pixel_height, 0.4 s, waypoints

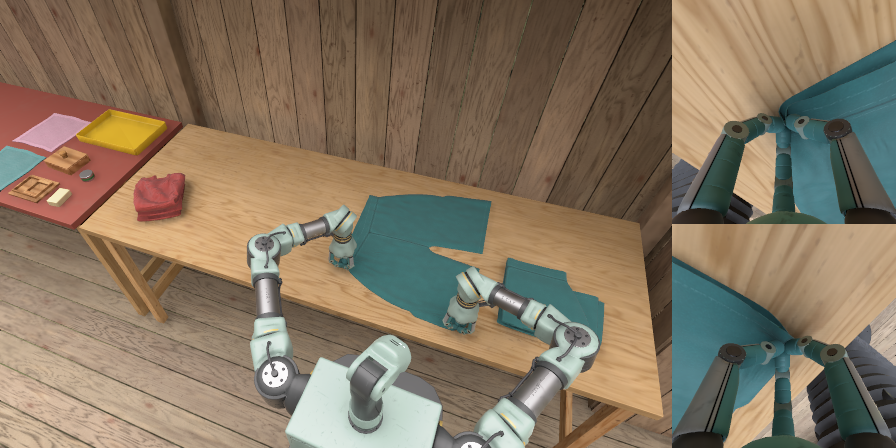R 348 1212 660, 0 100 -1, -37 0 -93, 0, tips 0 -8 143, 8 5 143, -7 1 142. L -8 1211 910, 0 100 0, 37 0 93, 0, tips 0 11 144, 5 -4 142, -5 -3 142. Base. Camera 1226, -2 74 67, 100 3 0

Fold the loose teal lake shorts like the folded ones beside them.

R457324029499500501520t500519487i473485478m525488479 L342263025500500500520t500479487i476515480m523514480 B500500500
